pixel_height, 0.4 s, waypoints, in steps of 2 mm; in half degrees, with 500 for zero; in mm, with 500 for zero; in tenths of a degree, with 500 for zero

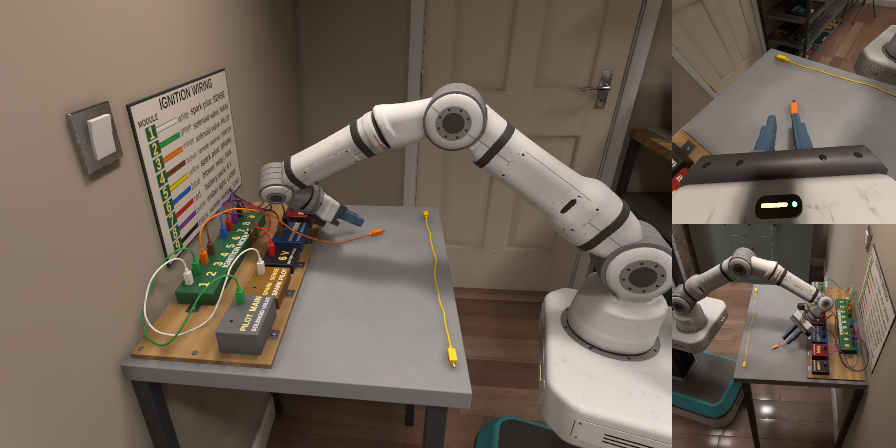R 28 452 904, 73 57 37, 46 -1 -89, 22. Base. Camera 1350, -2 46 89, 100 4 0

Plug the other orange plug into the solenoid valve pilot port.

R368222442500501500500 B500500500
